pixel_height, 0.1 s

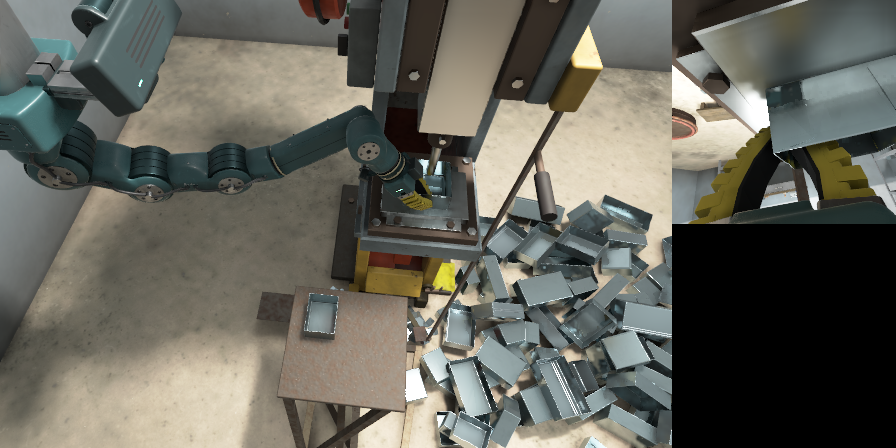R 209 800 583, 64 77 -6, 10 0 99, 0. Camera 1109, 0 84 55, 100 -1 0

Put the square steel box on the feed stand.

R426207320500500500501
